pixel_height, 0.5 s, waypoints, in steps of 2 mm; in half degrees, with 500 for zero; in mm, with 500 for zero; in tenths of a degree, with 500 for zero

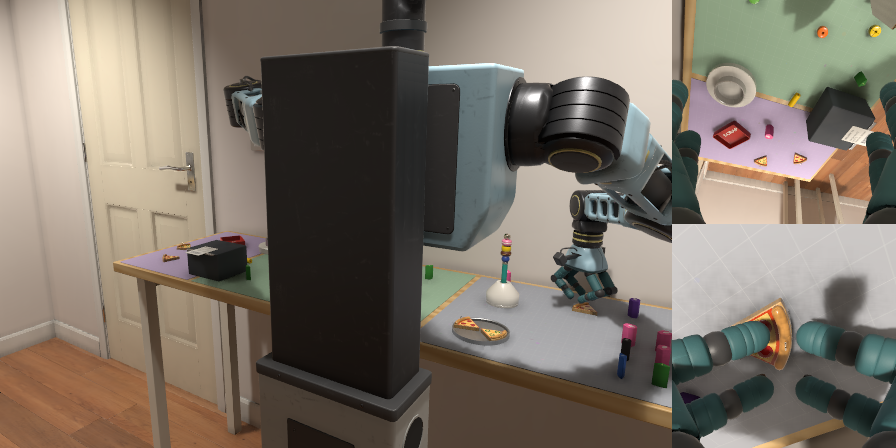R 542 430 1063, 0 100 0, -43 0 90, 13, tips 19 -15 110, 19 14 109, -19 15 109, -19 -14 109. L -66 144 1408, -16 99 4, -24 0 -97, 112, tips 19 66 131, 19 -66 131, -19 -66 131, -19 66 131. Base. Camera 1245, 0 22 97, 100 1 0

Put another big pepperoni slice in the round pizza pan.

R579309400500500500501t500500500i500500500m500500500r500499500 L311160550 B500500500
